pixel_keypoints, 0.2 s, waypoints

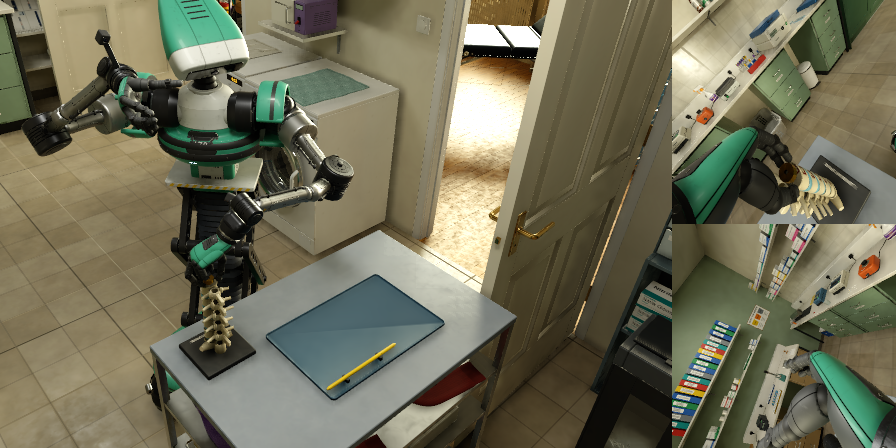R -358 -259 1226, 94 14 -30, -30 71 -64, 96, tips 15 -12 123, 21 106 124, 4 106 125, -13 107 122, -28 104 102. L -317 135 1461, -3 82 57, 94 -17 29, 30, tips 15 -21 125, 24 -67 125, 6 -66 125, -10 -43 56, -22 -41 52. Base. Camera 1190, 5 -83 -56

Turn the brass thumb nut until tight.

R280307500 L367523500381573507362588493t501499499i500497500m500496500r500501505l500500503 B500500500
